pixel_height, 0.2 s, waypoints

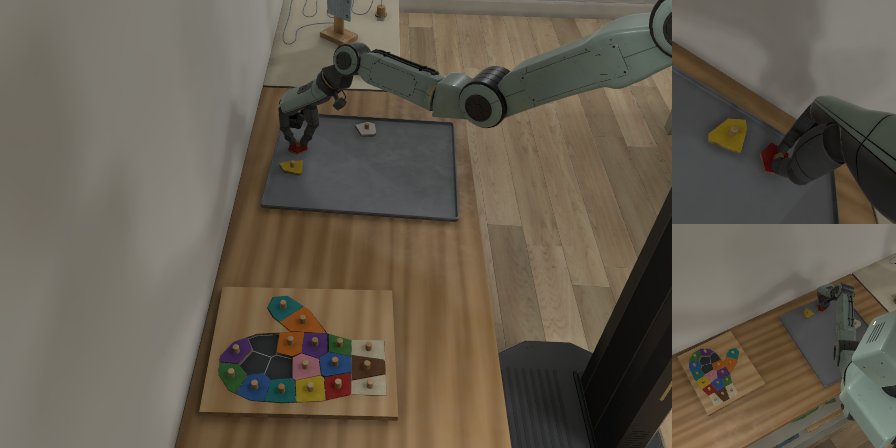R -85 1015 1346, -2 100 1, -98 -2 18, 0, tips 19 43 148, 21 70 150, 8 53 86, -13 49 76. Base. Camera 1046, 1 70 72, 100 -1 0

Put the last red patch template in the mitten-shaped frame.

R297134046t500503499i500498499m500500500r500500500 B500500500
